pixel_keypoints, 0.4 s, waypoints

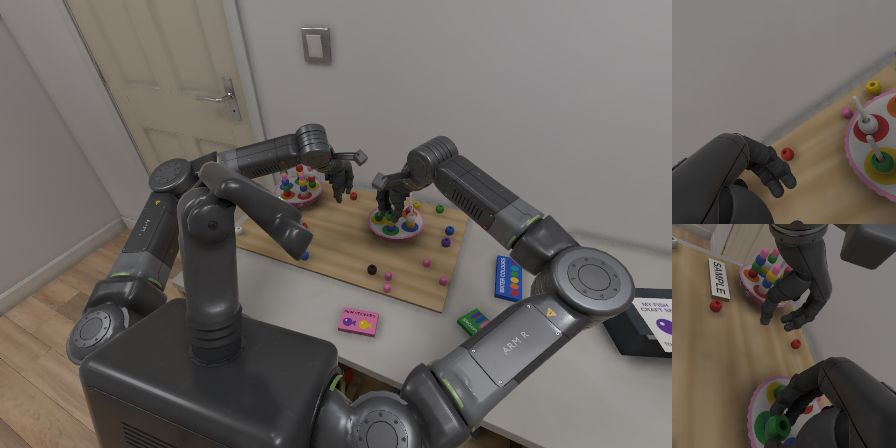R 133 -23 813, 6 77 64, -42 -56 71, 18, tips 15 31 124, 24 63 126, 6 63 125, -10 41 60, -21 40 54. L 17 -82 915, 7 76 64, -37 62 -69, 29, tips 15 -25 124, 24 -69 126, 6 -69 125, -10 -40 66, -22 -39 59. Base. Camera 1403, -7 -77 -64

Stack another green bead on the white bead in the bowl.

R578394533576462537570456523t500505499i500497499m500498500r500501500l500501500 L468422531471483531476470524t500500500i500500500m500500500r500500500l501500501 B500500500
